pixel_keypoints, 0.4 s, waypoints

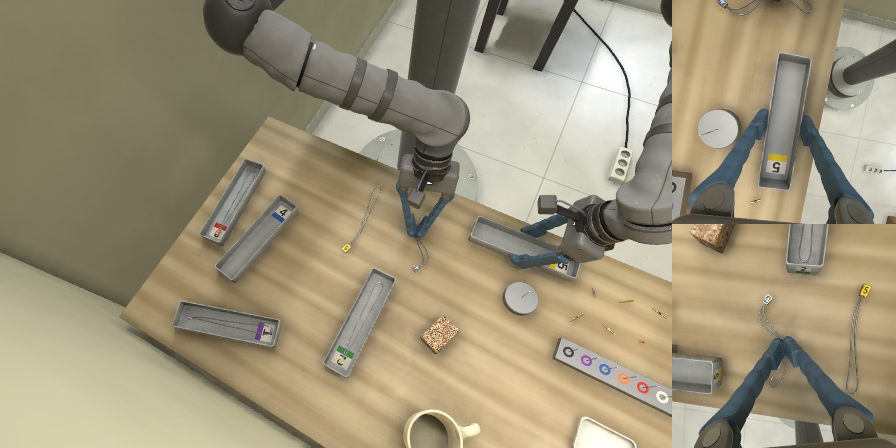R 162 9 820, -1 70 72, -97 -18 16, 0. L 364 43 779, -25 26 93, 45 -82 35, 49. Camera 772, -7 -42 -90

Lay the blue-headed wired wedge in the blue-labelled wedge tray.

R591433504587504503575500504 L739510500693513498684552502
